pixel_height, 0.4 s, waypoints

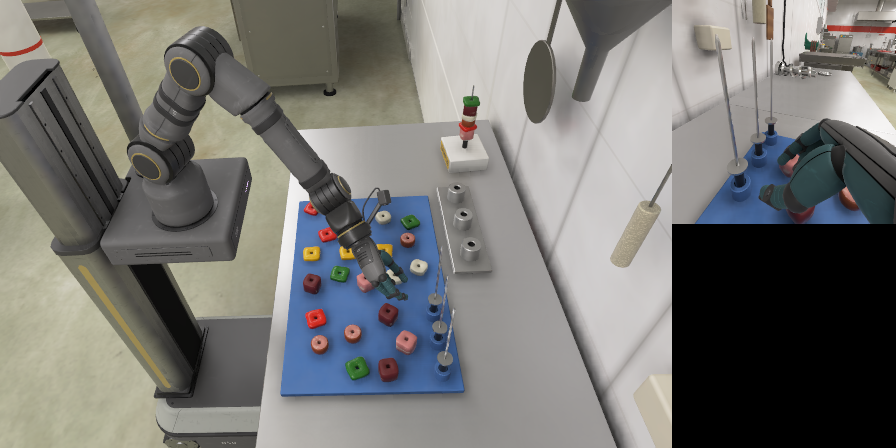R 73 699 521, 66 74 -7, -8 -2 -100, 17, tips 13 19 105, 13 60 105, 5 37 62. Base. Camera 794, -5 71 70, 100 7 0

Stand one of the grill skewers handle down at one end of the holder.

R428301059502507498500t499500500i500500500m500500500 B500500500
